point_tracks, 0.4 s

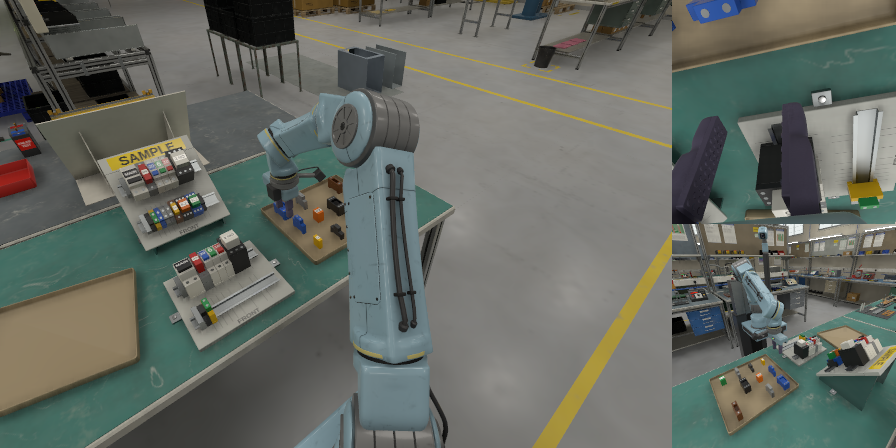R -123 -33 844, 0 75 66, 64 51 -58, 39. Base. Camera 654, 0 -75 -66
0: (282.6, 170.6, 0.765)
1: (281.3, 204.9, 0.861)
2: (293.8, 215.9, 0.827)
base: (0.000, 0.000, 0.000)

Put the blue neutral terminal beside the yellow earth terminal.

0: (297.8, 173.5, 0.827)
1: (295.0, 205.2, 0.923)
2: (307.2, 215.5, 0.889)
